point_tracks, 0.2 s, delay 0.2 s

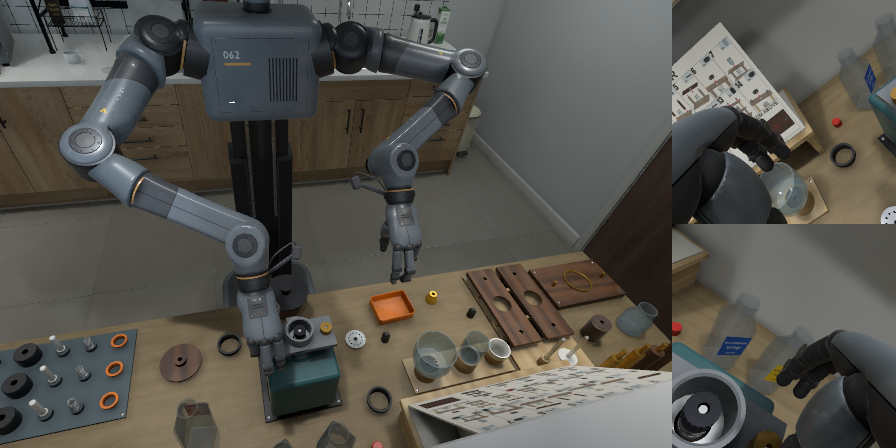R -127 242 754, -3 73 69, 22 67 -70, 72, tips 18 1 123, 27 90 125, 6 90 124, -13 41 67. L 123 84 843, -8 74 67, -26 -66 70, 77, tips 16 0 124, 28 -93 125, 6 -94 124, -13 -41 66. Base. Camera 915, 8 -73 -68
0: (265.7, 310.2, 0.672)
1: (269.2, 324.5, 0.787)
2: (274.1, 366.1, 0.722)
3: (0.018, 0.001, 0.123)
4: (0.027, 0.090, 0.125)
5: (0.006, 0.090, 0.124)
6: (-0.013, 0.041, 0.067)
10: (400.8, 220.5, 0.762)
11: (382.4, 245.1, 0.877)
12: (398.4, 277.1, 0.809)
13: (0.016, 0.000, 0.124)
14: (0.028, -0.093, 0.125)
15: (0.006, -0.094, 0.124)
16: (-0.013, -0.041, 0.066)
base: (0.000, 0.000, 0.000)

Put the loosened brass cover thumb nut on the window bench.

0: (269.2, 300.9, 0.686)
1: (275.2, 317.0, 0.800)
2: (268.6, 356.8, 0.734)
3: (0.017, 0.004, 0.124)
4: (0.028, 0.090, 0.125)
5: (0.006, 0.089, 0.124)
10: (401.0, 220.5, 0.762)
11: (382.6, 245.1, 0.877)
12: (398.5, 277.1, 0.809)
14: (0.027, -0.094, 0.125)
base: (0.000, 0.000, -0.001)
